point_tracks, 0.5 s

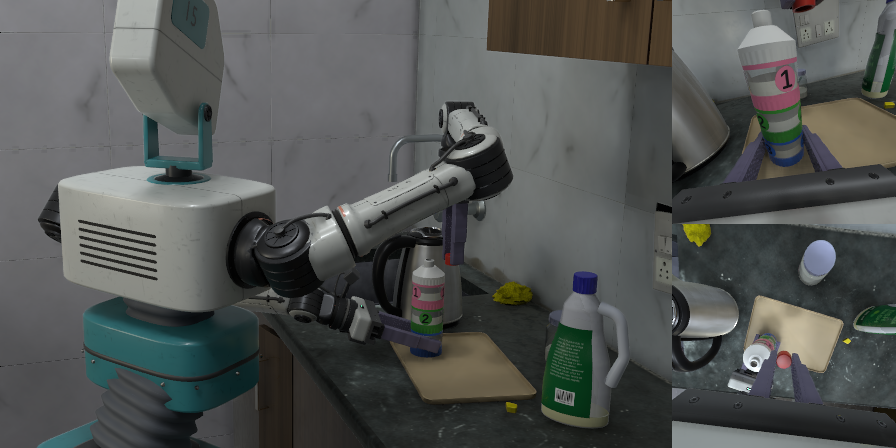R 221 60 1654, -1 97 23, 28 23 -93, 26. L 187 228 1742, 95 29 15, 8 23 -97, 62. Base. Camera 657, 1 -97 -23
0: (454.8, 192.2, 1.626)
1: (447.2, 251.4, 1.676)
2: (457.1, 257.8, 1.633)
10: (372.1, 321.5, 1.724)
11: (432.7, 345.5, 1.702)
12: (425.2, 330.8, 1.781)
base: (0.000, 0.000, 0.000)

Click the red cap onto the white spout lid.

0: (431.3, 185.0, 1.667)
1: (425.3, 243.4, 1.714)
2: (432.7, 248.4, 1.679)
10: (372.1, 321.5, 1.724)
11: (432.3, 344.8, 1.706)
12: (425.5, 331.6, 1.777)
